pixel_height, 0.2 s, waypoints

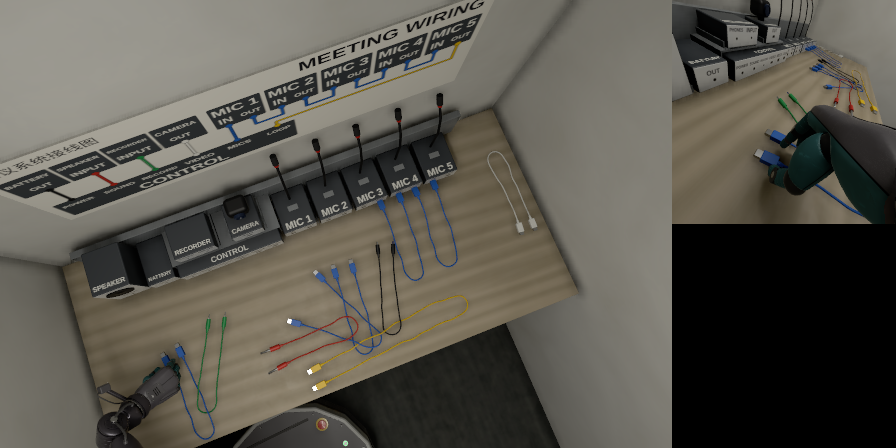R -473 1368 -146, -19 94 28, 86 2 51, 13, tips 15 25 122, 15 70 123, 6 36 86, -9 32 78, -19 32 70. Base. Camera 1404, 0 98 18, 100 0 0

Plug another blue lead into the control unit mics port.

R164364033500500500499t500500500i499500500m500500500r500500499l500500501 B500500500
